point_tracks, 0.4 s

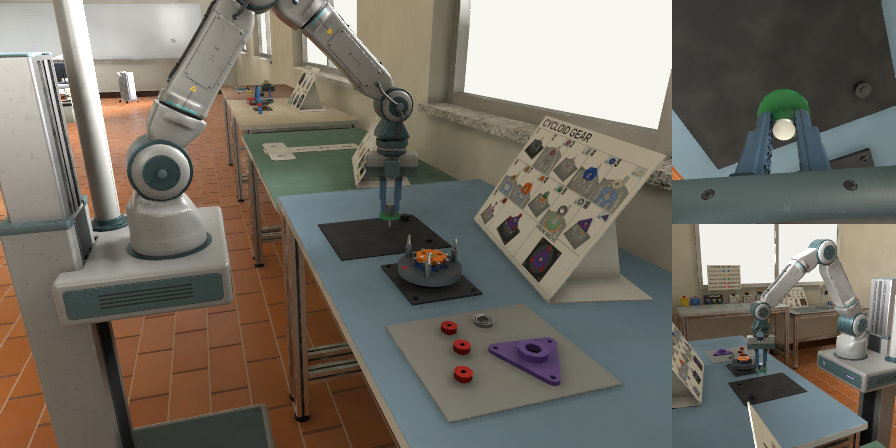R 122 -41 1087, 1 93 36, 100 1 -6, 18. Base. Camera 441, -1 -93 -36
0: (390.6, 152.2, 1.044)
1: (380.4, 204.6, 1.088)
2: (397.5, 204.7, 1.086)
base: (0.000, 0.000, 0.000)

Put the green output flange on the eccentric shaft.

0: (409.6, 141.6, 0.947)
1: (402.1, 199.5, 0.991)
2: (411.9, 199.9, 0.988)
